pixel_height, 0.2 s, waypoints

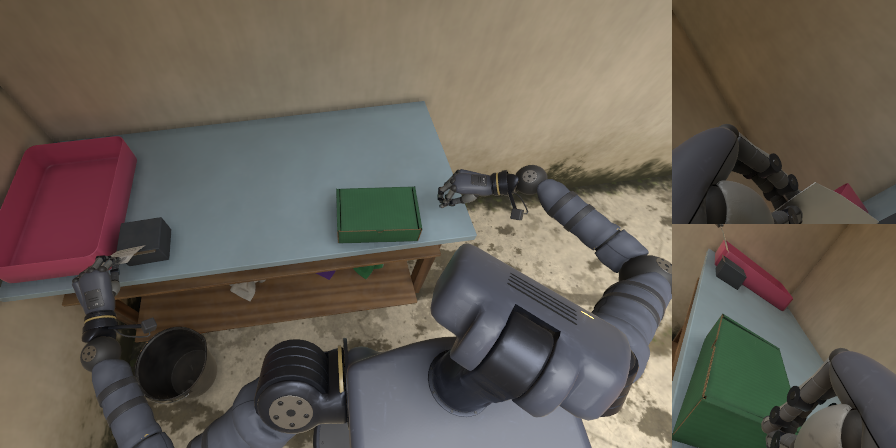R 285 843 584, -43 90 9, -88 -44 20, 0, tips 14 40 124, 24 48 125, 6 49 125, -10 41 61, -22 40 55. L -561 792 381, -25 50 83, 14 86 -48, 0, tips 15 -40 123, 24 -50 125, 7 -50 125, -10 -42 56, -22 -41 51. Base. Camera 972, -2 85 52, 100 2 0

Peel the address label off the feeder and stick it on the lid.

R443202129500500500501t500503499i500501500m500500500r500500500l500500500 L113262180500500500500t501487495i498507497m498508496r500501500l500500500 B500500500
